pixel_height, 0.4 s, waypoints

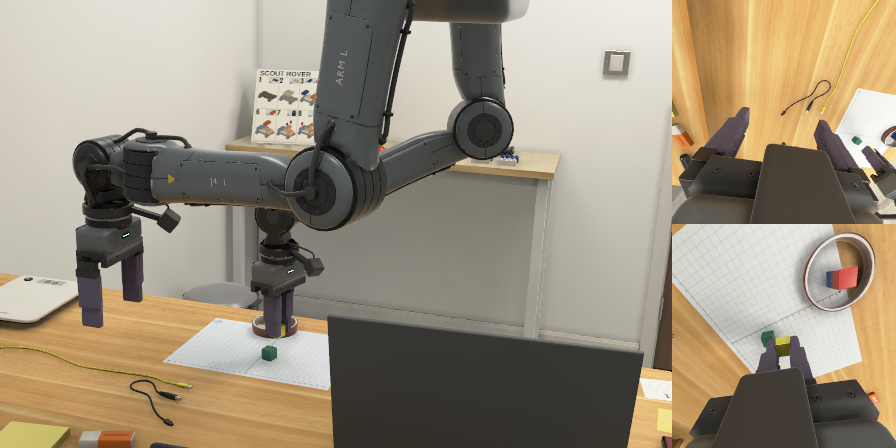R -87 576 1374, 0 100 0, 56 0 83, 19. L -308 447 1131, 0 100 0, 31 0 95, 94. Base. Camera 629, 1 27 96, 100 -2 0

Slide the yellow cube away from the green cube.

R287334026500500500492 L113304181 B500500500
